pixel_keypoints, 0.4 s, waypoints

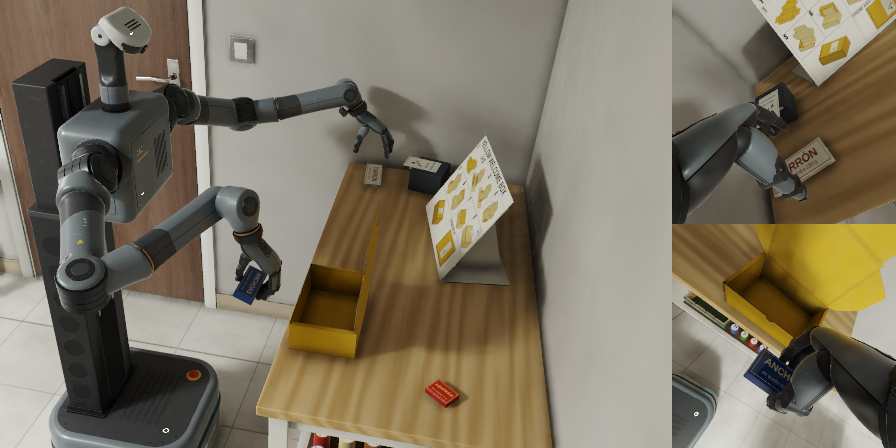R -191 137 1566, -42 73 54, 89 45 8, 43, tips 17 12 123, 26 72 125, 6 71 125, -15 71 121. L 119 -244 2254, -7 86 51, -99 -13 7, 88, tips 17 6 124, 28 -99 125, 6 -99 125, -17 -99 121. Base. Camera 1870, 6 -85 -53

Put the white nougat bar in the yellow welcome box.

R436531500408579500427593499t501518497i499490498m500495499r500498499 L540339504522386504553391505t500500500i500500500m500500500r500500500 B500500500
